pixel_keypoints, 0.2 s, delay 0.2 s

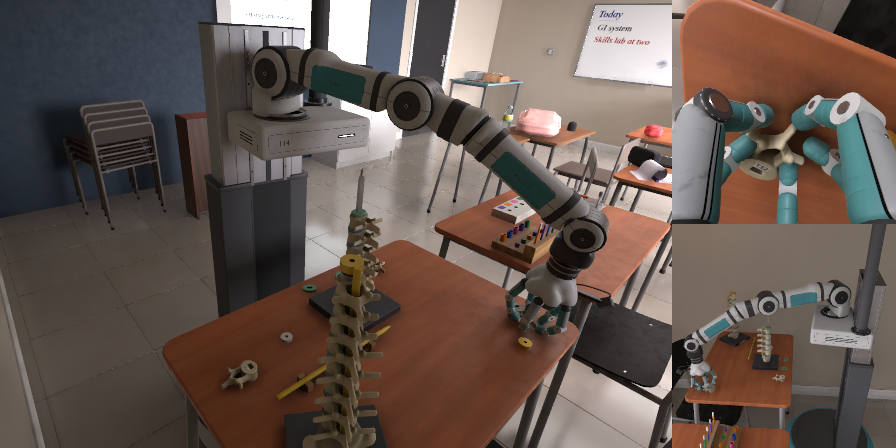R 433 215 881, -13 81 57, -99 -4 -16, 40, tips 0 -28 144, 23 -8 142, 15 21 142, -14 27 144, -28 -14 144. Base. Camera 574, 5 -90 -44

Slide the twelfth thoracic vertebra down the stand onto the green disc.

R720569486704629486686629489t500500500i499500500m499499500r500493498l504506498 B500500500
